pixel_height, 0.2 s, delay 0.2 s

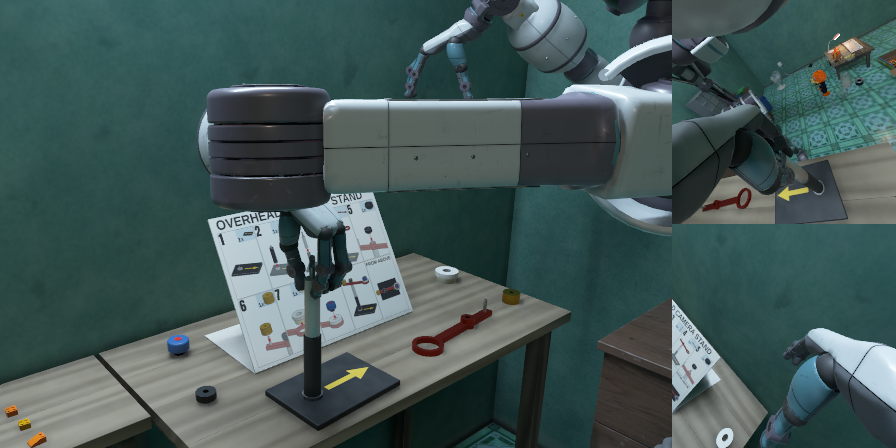R 244 159 1510, 0 100 0, -86 0 51, 119, tips 21 -14 152, 34 130 154, 9 130 155. L -35 403 943, 0 100 -1, -84 1 54, 16, tips 21 -38 153, 34 -74 155, 9 -75 155. Camera 627, 0 31 95, 100 -1 0

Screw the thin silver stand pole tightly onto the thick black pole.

R438092467t500500500i500500500m499500500 L311281225500500500506t500504500i499496500m500496500
